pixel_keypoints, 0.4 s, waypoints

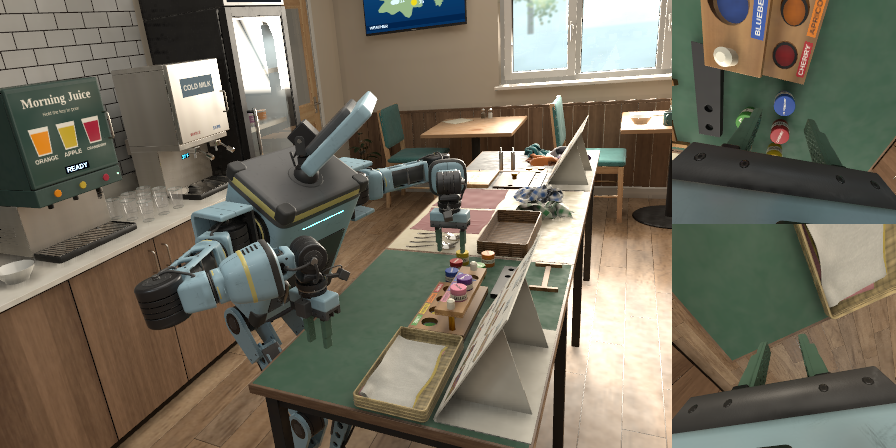R -38 261 1201, 11 94 33, 74 14 -65, 41. L 354 74 1626, 11 94 33, -88 -6 47, 60. Base. Camera 769, -12 -94 -33

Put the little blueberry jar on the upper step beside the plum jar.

R476599500 L613509518602561518627565519
